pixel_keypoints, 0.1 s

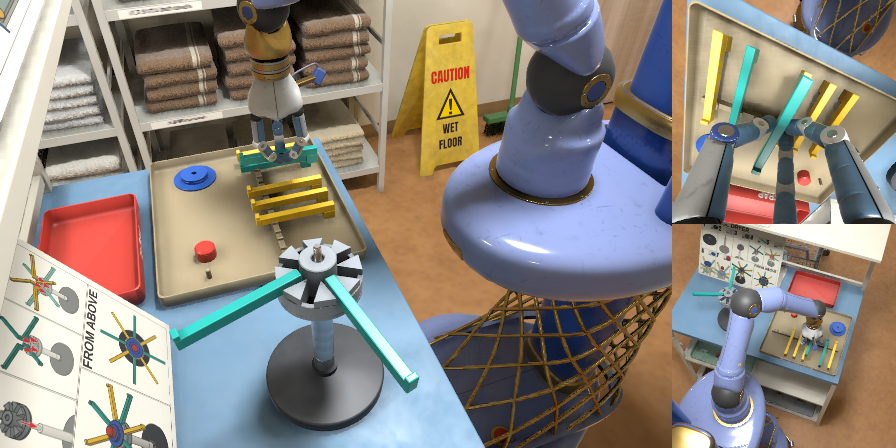R -94 -120 892, 3 75 66, 17 65 -74, 7, tips 0 -18 146, 8 5 144, -4 5 146. Base. Camera 585, -2 -75 -66

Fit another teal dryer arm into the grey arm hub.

R433289424443386430443396435t500510496i493496496m508492494 B500500500
